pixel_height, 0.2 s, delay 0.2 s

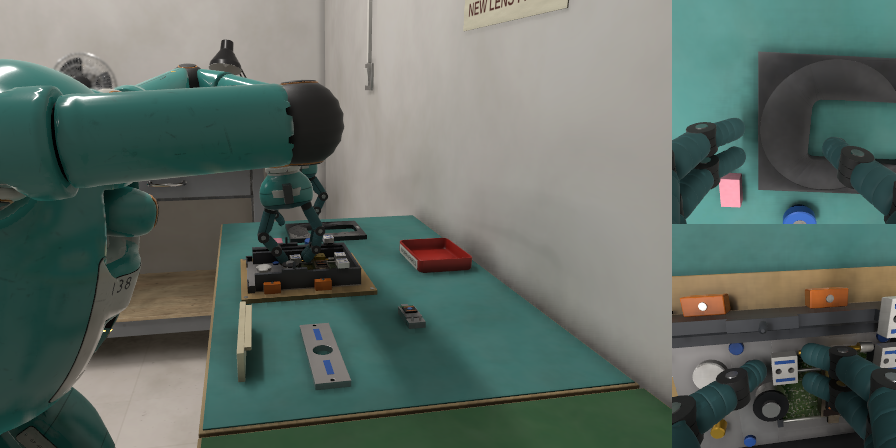R -73 291 892, 11 99 1, 98 -11 18, 24, tips 0 -21 145, 12 20 146, -12 21 146. L -85 283 1131, 0 100 0, 99 0 17, 55, tips 0 36 145, 12 -36 146, -12 -35 146. Base. Camera 324, 0 26 97, 100 0 0

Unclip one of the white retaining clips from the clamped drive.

R294254032500500500496t500503500i500497500m500497500 L296215043500500500501t500501501i500500501m500500501
